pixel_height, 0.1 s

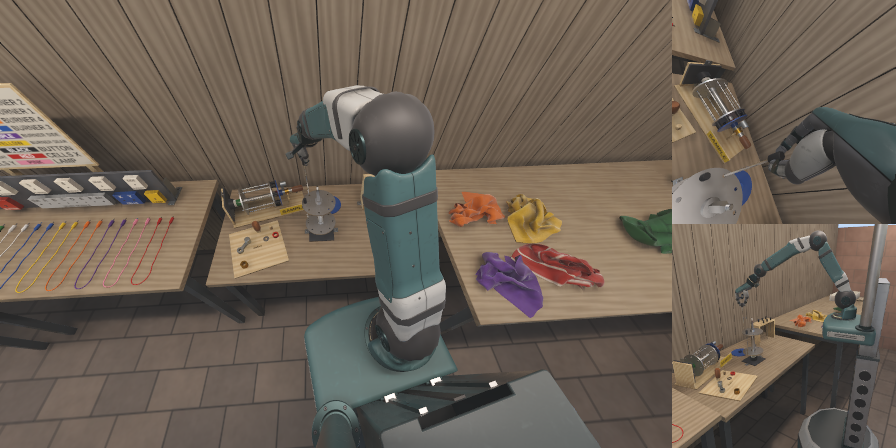R -114 522 651, 9 99 11, -55 -4 84, 3, tips 16 34 124, 16 59 126, 7 45 64. Camera 926, 0 82 58, 100 0 0

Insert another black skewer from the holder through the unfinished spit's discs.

R304162390500500500497t501504499i500494498m499500501
